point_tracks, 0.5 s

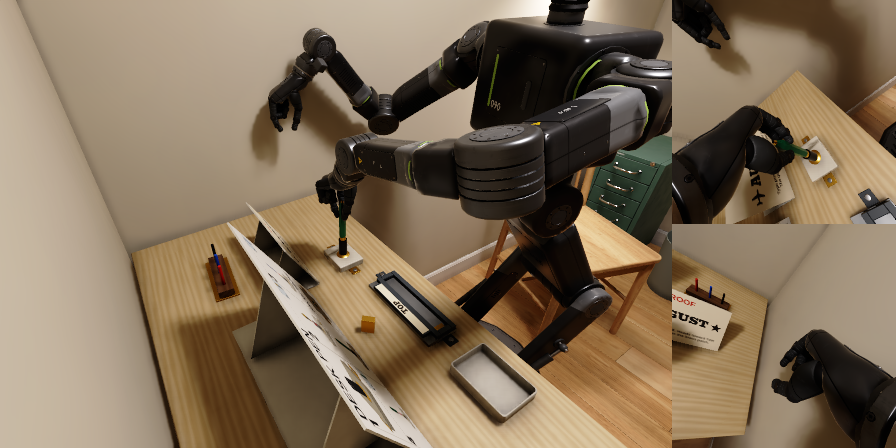R -135 -268 1036, 3 82 57, -97 15 -17, 12, tips 15 28 125, 15 65 125, 6 44 75, -10 40 66, -21 39 59. L 15 -26 894, 2 82 57, 44 50 -75, 5, tips 15 -36 124, 24 -58 125, 6 -55 125, -10 -42 57, -22 -41 51. Base. Camera 633, -3 -82 -57
0: (281.1, 80.1, 0.968)
1: (291.7, 124.8, 1.039)
2: (280.2, 126.1, 1.033)
3: (0.015, 0.028, 0.125)
4: (0.015, 0.065, 0.125)
5: (0.006, 0.044, 0.075)
6: (-0.010, 0.040, 0.066)
7: (-0.021, 0.039, 0.059)
10: (340.3, 165.9, 0.827)
11: (343.6, 214.4, 0.885)
12: (338.7, 209.4, 0.904)
13: (0.015, -0.036, 0.124)
14: (0.024, -0.058, 0.125)
15: (0.006, -0.055, 0.125)
16: (-0.010, -0.042, 0.057)
17: (-0.022, -0.041, 0.051)
base: (0.000, 0.000, 0.000)

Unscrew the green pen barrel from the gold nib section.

0: (281.1, 80.1, 0.967)
1: (291.7, 124.7, 1.038)
2: (280.3, 126.0, 1.033)
3: (0.014, 0.028, 0.124)
4: (0.015, 0.066, 0.125)
10: (340.8, 165.6, 0.827)
11: (345.9, 212.3, 0.892)
12: (338.0, 210.9, 0.898)
13: (0.017, -0.050, 0.119)
14: (0.022, -0.050, 0.123)
15: (0.006, -0.047, 0.121)
16: (-0.011, -0.042, 0.056)
17: (-0.021, -0.041, 0.052)
